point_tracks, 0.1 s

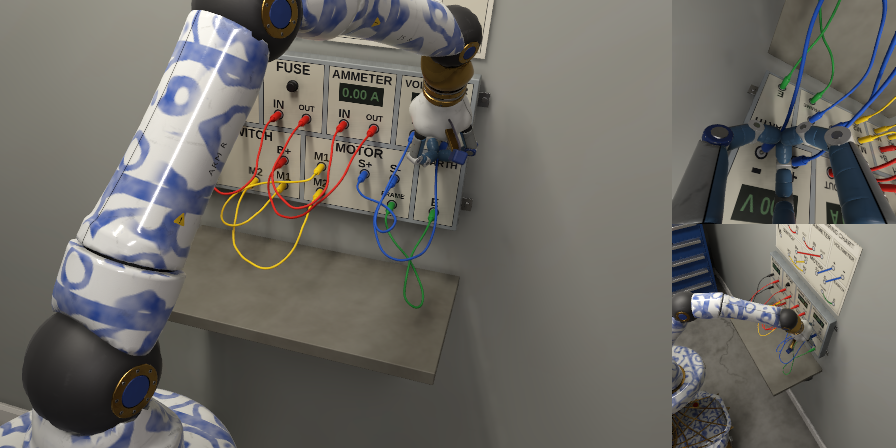R 157 -109 1013, 5 51 86, -94 -27 21, 1, tips 0 -13 134, 5 1 134, -6 3 134. Base. Camera 1456, 5 -88 -47
0: (440.7, 104.7, 0.910)
1: (439.7, 156.5, 1.011)
2: (427.1, 153.3, 1.015)
3: (0.000, -0.013, 0.134)
4: (0.005, 0.001, 0.134)
5: (-0.006, 0.003, 0.134)
base: (0.000, 0.000, 0.000)

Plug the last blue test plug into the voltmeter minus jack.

0: (440.7, 104.3, 0.912)
1: (439.5, 155.8, 1.014)
2: (427.3, 152.7, 1.018)
3: (0.000, -0.008, 0.130)
4: (-0.002, -0.002, 0.129)
5: (0.000, 0.000, 0.129)
